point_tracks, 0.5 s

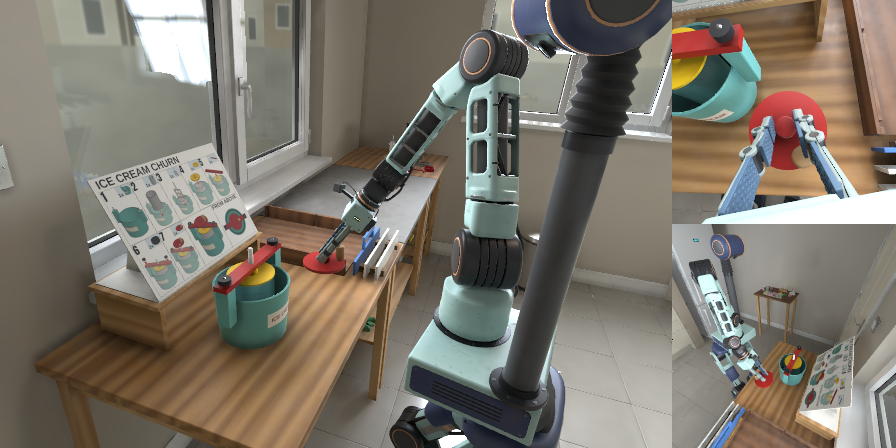R -29 76 1136, -58 71 40, 15 -39 91, 28. Base. Camera 687, 4 -92 -40
0: (350.5, 219.7, 1.087)
1: (322.7, 255.2, 1.114)
2: (325.9, 247.2, 1.158)
base: (0.000, 0.000, 0.000)

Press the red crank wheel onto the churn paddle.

0: (336.0, 189.3, 1.009)
1: (307.4, 229.5, 1.028)
2: (308.0, 223.0, 1.065)
